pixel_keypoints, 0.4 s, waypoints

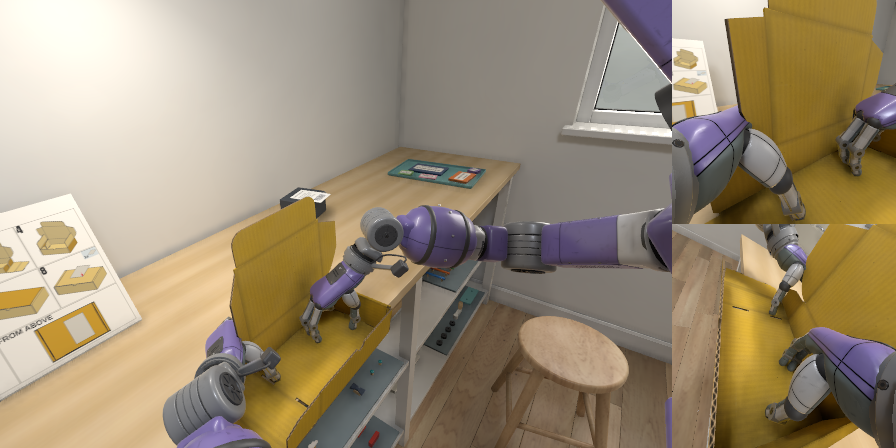R -4 207 694, 4 89 45, -95 18 -27, 59, tips 16 9 124, 24 83 125, 7 82 125, -10 40 66. L -136 221 628, 35 41 84, 61 58 -54, 93, tips 11 13 120, 21 -96 125, 4 -96 125, -12 -96 122. Base. Camera 516, -4 -89 -45

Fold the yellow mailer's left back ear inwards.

R496589510516654507481669510t500502500i500501500m500501501r500500500 L356687423421740429387678429t502490504i500500500m500500500r500500500 B501500500
